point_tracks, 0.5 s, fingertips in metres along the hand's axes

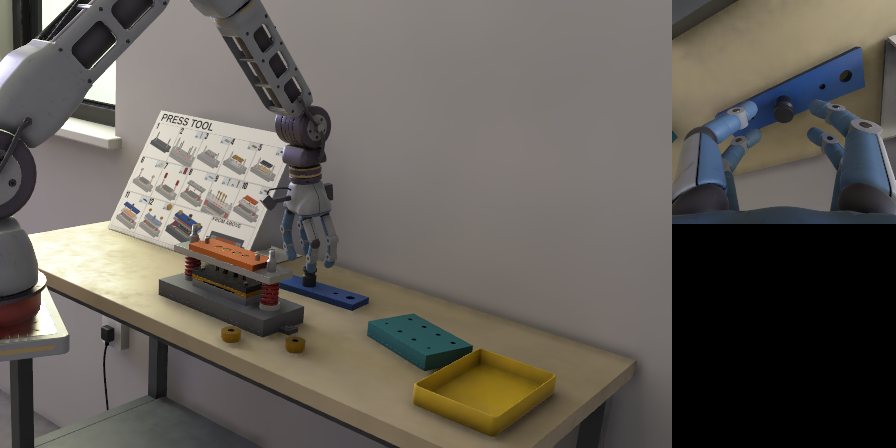R -49 62 1509, 4 95 32, -51 -25 82, 57, tips 19 -37 147, 18 36 147, -18 36 147, -18 -37 147. Camera 1308, 8 -97 -25
0: (305.6, 194.6, 1.471)
1: (319.0, 261.8, 1.478)
2: (299.0, 250.0, 1.541)
3 thumb: (0.019, -0.037, 0.147)
4 index: (0.018, 0.036, 0.147)
5 middle: (-0.018, 0.036, 0.147)
6 ring: (-0.018, -0.037, 0.147)

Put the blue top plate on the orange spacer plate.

0: (308.0, 196.8, 1.481)
1: (313.9, 266.8, 1.466)
2: (305.6, 251.1, 1.559)
3 thumb: (0.019, -0.047, 0.147)
4 index: (0.018, 0.047, 0.147)
5 middle: (-0.018, 0.047, 0.147)
6 ring: (-0.018, -0.047, 0.147)
